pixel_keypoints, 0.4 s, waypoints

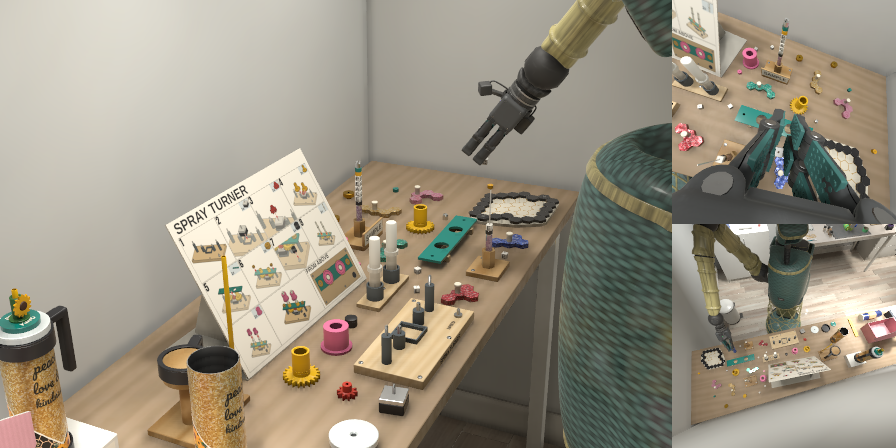R 295 -155 2001, -51 66 56, 41 -39 83, 11. Base. Camera 926, -3 -91 -41

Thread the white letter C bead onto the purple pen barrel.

R676341455639409458641404454 B500500500
